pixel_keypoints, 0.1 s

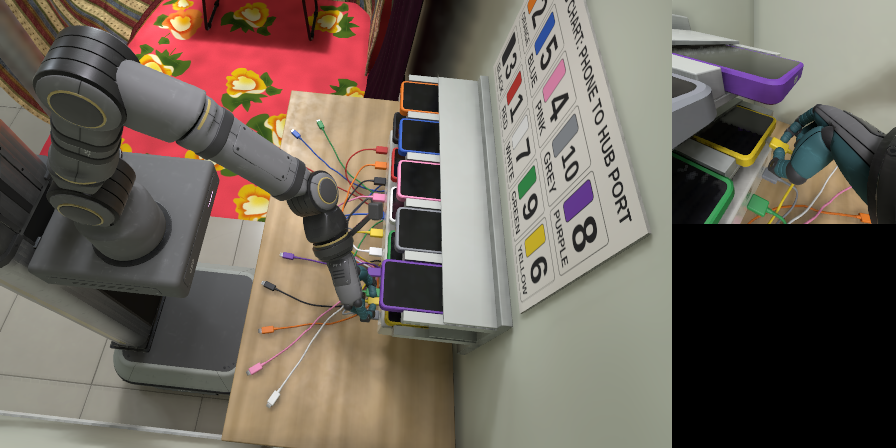R 64 134 702, 55 49 68, -12 85 -51, 3, tips 15 27 91, 15 48 92, 5 37 53. Base. Camera 832, 4 -46 -89

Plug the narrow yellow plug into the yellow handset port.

R500572495540608494538623497t502508497i502492496m500500500 B500500500
